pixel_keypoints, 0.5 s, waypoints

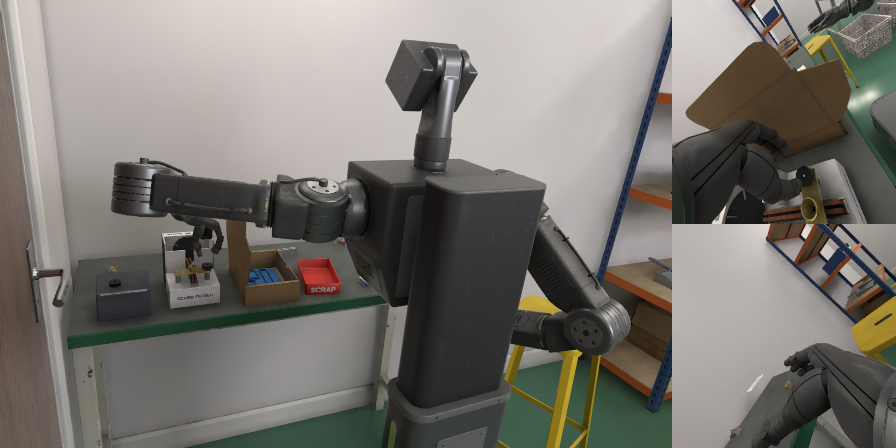R 288 135 1350, -64 -36 68, 77 -20 61, 81, tips 13 -10 103, 18 89 104, 3 90 105, -11 90 102, -24 88 86. L -328 68 1255, -8 94 34, -72 18 -67, 29, tips 13 -19 104, 20 -60 105, 5 -61 105, -8 -34 55, -18 -33 50. Base. Camera 653, 8 -94 -34

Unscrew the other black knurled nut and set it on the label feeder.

R639601500591579500614565500i500500500r500500500 L371493511365561513379555508t500500500i500501500m500502499r500500501l500500500
